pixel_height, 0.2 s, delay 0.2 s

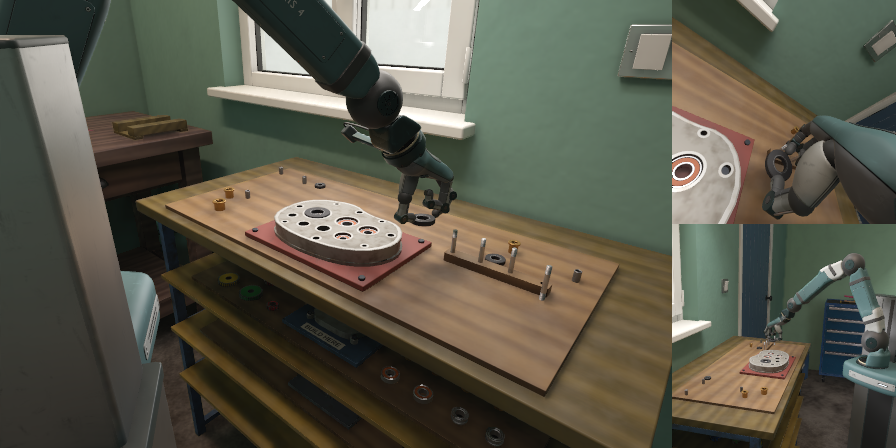R 149 292 658, 1 100 0, 90 0 43, 22, tips 17 21 107, 17 72 108, 6 45 65. Base. Camera 385, 0 41 91, 100 -1 0

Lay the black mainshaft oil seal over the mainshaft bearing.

R373215079500480500485t500503499i501496499m500500500 B500500500
